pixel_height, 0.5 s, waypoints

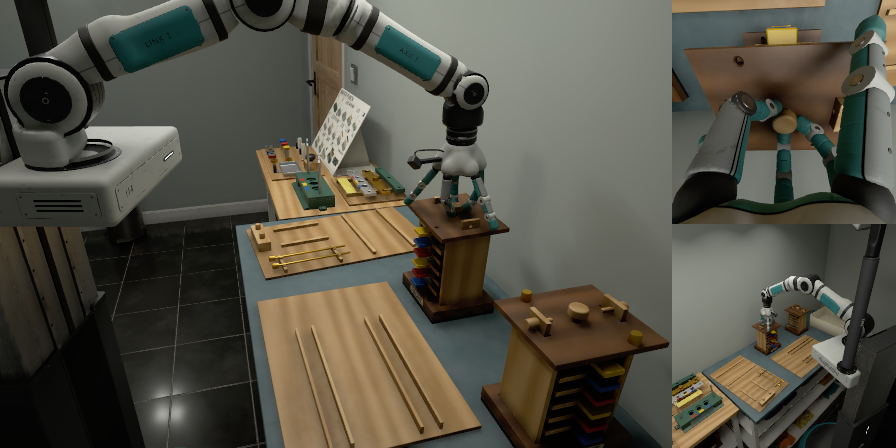R 254 416 926, 4 100 3, 66 -5 75, 21, tips 0 -18 145, 100 -32 140, 11 16 145, -11 15 146, -100 -32 140. Base. Camera 647, 0 44 90, 100 1 0

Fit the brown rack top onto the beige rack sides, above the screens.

R452216211500500500485t500525484i500500500m487480486r514481486l500500500 B500500500
